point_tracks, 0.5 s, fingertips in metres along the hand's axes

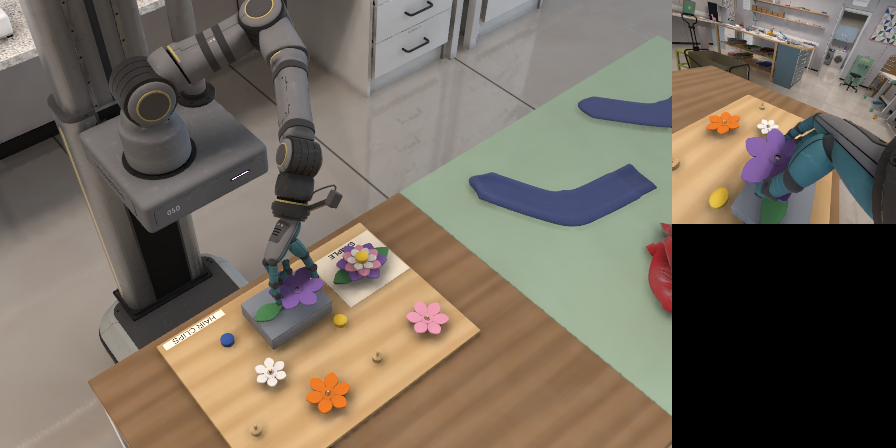R -67 105 1232, 35 86 38, -75 50 -44, 44, tips 13 1 105, 13 79 106, 5 37 56. Base. Camera 1083, -1 -67 -74
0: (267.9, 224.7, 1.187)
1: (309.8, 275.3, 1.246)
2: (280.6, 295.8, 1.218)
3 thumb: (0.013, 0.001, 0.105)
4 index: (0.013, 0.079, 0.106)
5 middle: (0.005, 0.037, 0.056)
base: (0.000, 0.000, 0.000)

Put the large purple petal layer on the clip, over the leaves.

0: (258.4, 222.5, 1.202)
1: (295.3, 276.2, 1.258)
2: (272.0, 290.8, 1.237)
3 thumb: (0.013, 0.007, 0.105)
4 index: (0.013, 0.074, 0.106)
5 middle: (0.005, 0.037, 0.057)
